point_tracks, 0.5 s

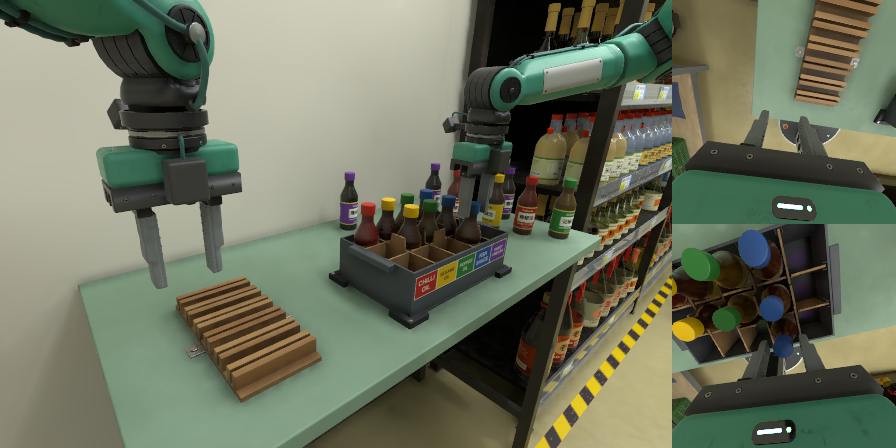R 257 -30 689, -3 94 34, 82 -17 54, 44. L -151 42 372, -1 94 35, 78 -21 59, 44. Base. Camera 353, 2 -94 -35
0: (483.0, 141.9, 0.648)
1: (461.5, 209.4, 0.672)
2: (482.7, 204.4, 0.706)
10: (169.2, 145.1, 0.331)
11: (216.7, 256.7, 0.391)
12: (152.2, 274.0, 0.353)
base: (0.000, 0.000, 0.000)

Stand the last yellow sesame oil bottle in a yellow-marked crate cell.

0: (489.1, 112.6, 0.642)
1: (467.2, 181.8, 0.666)
2: (488.3, 178.0, 0.701)
10: (169.3, 145.0, 0.331)
11: (216.8, 256.7, 0.391)
12: (152.3, 273.9, 0.353)
